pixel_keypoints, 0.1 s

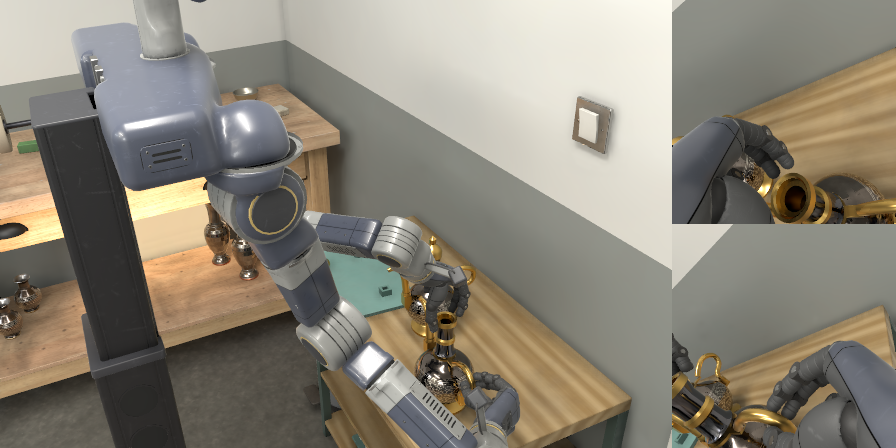R 243 284 1186, -34 -20 92, 93 -23 30, 11, tips 15 34 124, 24 59 125, 6 61 125, -10 40 64, -21 39 58. L 202 171 1235, 6 87 48, -70 38 -60, 52, tips 15 -13 124, 24 -80 125, 6 -80 125, -10 -40 66, -22 -39 59. Base. Camera 969, -6 -87 -49

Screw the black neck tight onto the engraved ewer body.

R674783500629740501642734500t500502500i500499500m500500500r500500500l500501499 L609556499605654493611620506t500500500i500500500m500500500r500500500l500500500 B500500500
